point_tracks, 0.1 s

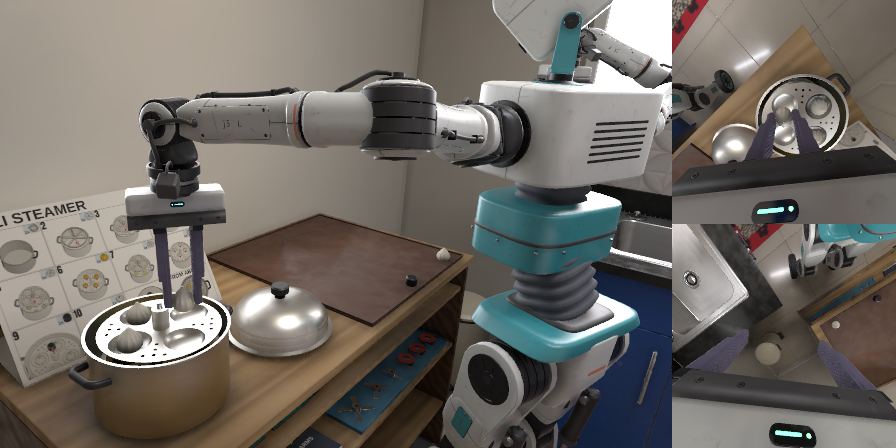R 601 -263 1322, -5 94 33, -98 2 -21, 128. L -230 108 720, -5 94 34, -93 8 -36, 31. Base. Camera 558, 5 -94 -33
0: (561.4, 82.7, 1.283)
1: (575.8, 128.3, 1.338)
2: (528.5, 127.3, 1.307)
10: (176.6, 219.4, 0.679)
11: (164.1, 296.9, 0.711)
12: (199.4, 292.3, 0.729)
base: (0.000, 0.000, 0.000)

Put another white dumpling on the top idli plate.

0: (561.3, 82.9, 1.283)
1: (575.8, 128.5, 1.338)
2: (528.5, 127.5, 1.308)
10: (175.3, 223.5, 0.679)
11: (162.7, 300.9, 0.710)
12: (197.2, 296.5, 0.728)
